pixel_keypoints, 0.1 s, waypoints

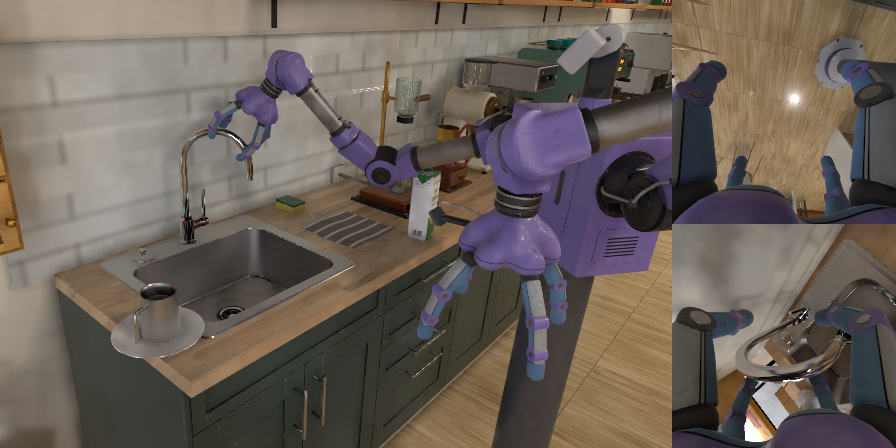R -302 -245 1580, -63 68 38, 46 72 -53, 120, tips 0 -70 179, 70 0 179, 0 70 179, -70 2 179. L 237 146 812, -5 92 40, -24 -40 88, 195, tips 0 110 179, 110 0 179, 0 -110 179, -110 0 179. Camera 904, 5 -92 -40

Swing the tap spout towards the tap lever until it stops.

R419323519385350509405391517t500501500i499500500m500499500r501497500 L670536500624590500696711500
